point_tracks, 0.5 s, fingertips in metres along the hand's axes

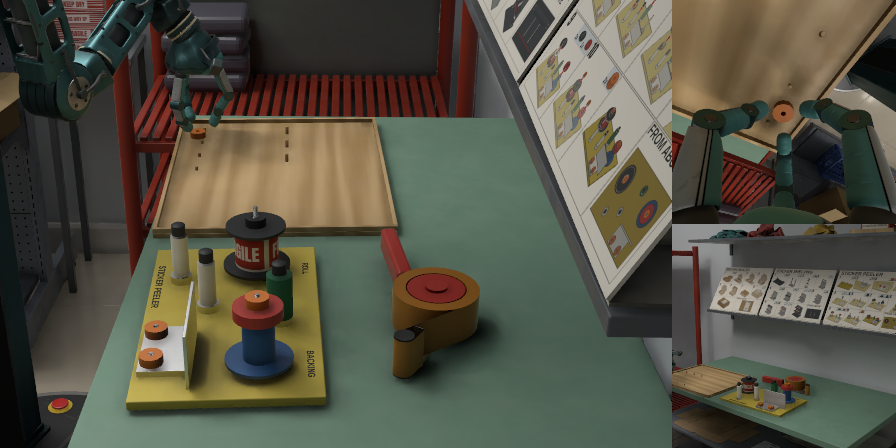R -248 -188 1838, -1 90 44, -100 1 -4, 40, tips 0 -28 153, 24 14 153, -24 14 153. Base. Camera 688, 1 -90 -44
0: (192.5, 52.4, 1.785)
1: (213.0, 117.5, 1.839)
2: (179.4, 117.8, 1.837)
3 thumb: (0.000, -0.028, 0.153)
4 index: (0.024, 0.014, 0.153)
5 middle: (-0.024, 0.014, 0.153)
base: (0.000, 0.000, 0.000)

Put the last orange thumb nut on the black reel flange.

0: (193.4, 62.5, 1.796)
1: (213.9, 127.0, 1.850)
2: (180.4, 127.2, 1.848)
4 index: (0.024, 0.015, 0.153)
5 middle: (-0.025, 0.014, 0.153)
